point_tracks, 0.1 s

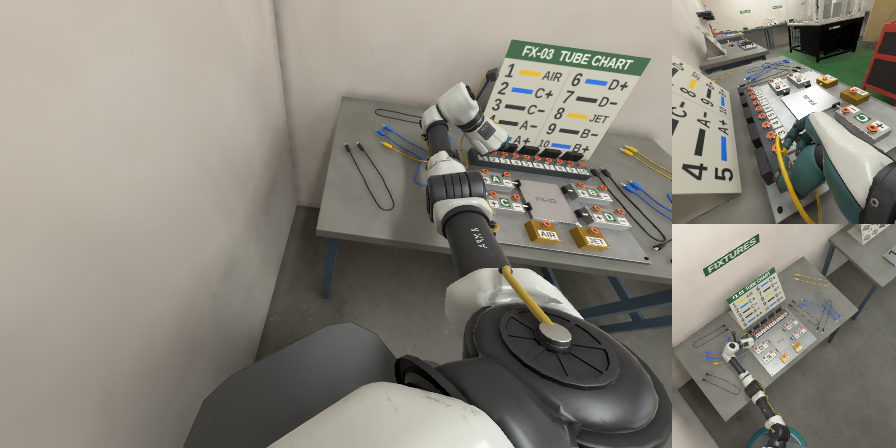R 482 -249 706, 47 4 88, 66 65 -38, 2, tips 17 34 106, 19 57 108, 6 45 62, -10 43 55, -22 42 50. Base. Head -27 48. Camera 487, 7 -54 -84
0: (493.8, 128.1, 0.600)
1: (484.6, 142.2, 0.711)
2: (491.2, 145.8, 0.702)
3: (0.017, 0.034, 0.106)
4: (0.019, 0.057, 0.108)
5: (0.006, 0.045, 0.062)
6: (-0.010, 0.043, 0.055)
7: (-0.022, 0.042, 0.050)
base: (0.000, 0.000, 0.000)
head: (-0.469, 0.838)

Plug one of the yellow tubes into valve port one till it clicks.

0: (493.5, 129.0, 0.602)
1: (484.7, 143.1, 0.712)
2: (490.6, 146.3, 0.704)
3: (0.018, 0.041, 0.103)
4: (0.020, 0.049, 0.104)
7: (-0.022, 0.042, 0.051)
